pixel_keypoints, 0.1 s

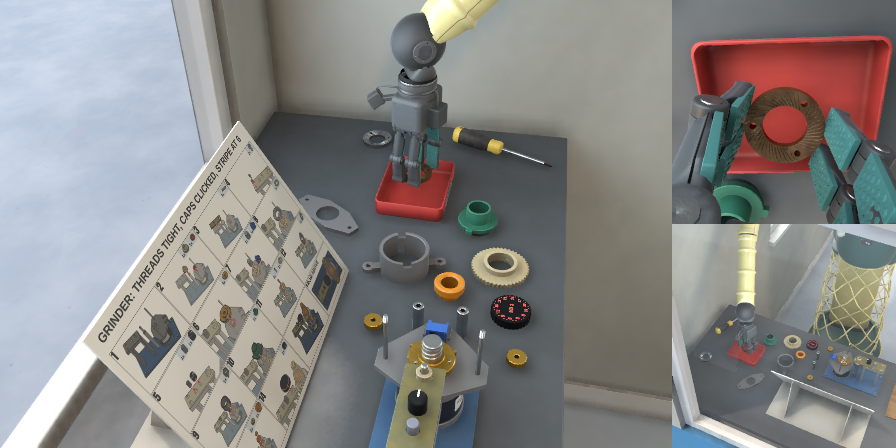R 141 -102 1222, 6 78 62, 56 -54 63, 55. Base. Camera 760, -5 -78 -63

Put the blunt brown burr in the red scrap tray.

R579321505569424508587397503 B500500500
